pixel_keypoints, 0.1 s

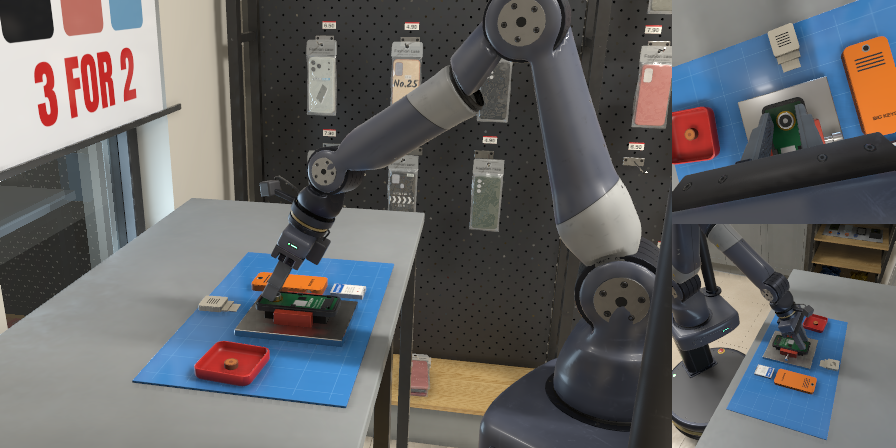R -99 101 1116, -44 81 38, 20 -32 93, 30. Camera 518, 0 -95 -32

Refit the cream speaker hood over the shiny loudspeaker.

R462490501424594492437567510
